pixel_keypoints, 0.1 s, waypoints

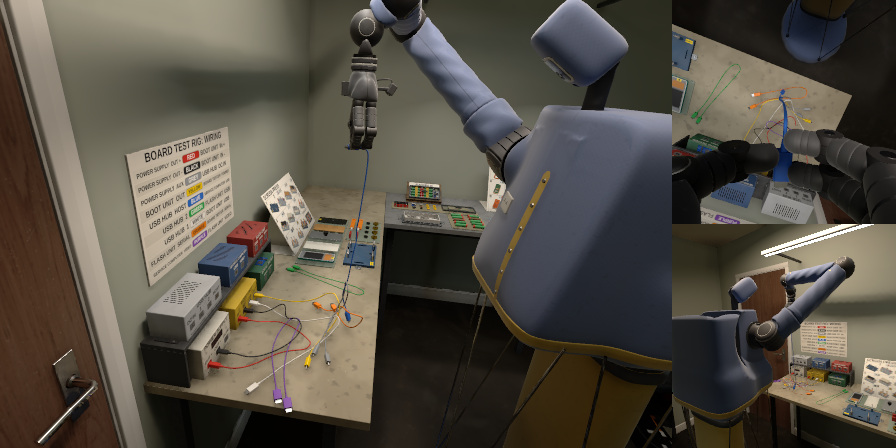R 55 -192 886, -5 92 38, 15 38 -91, 5, tips 0 -16 159, 15 9 161, -15 14 161. Base. Camera 739, 5 -92 -38

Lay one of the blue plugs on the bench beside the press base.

R526270472522349470524350477t500518488i500485491m500484491 B500500500
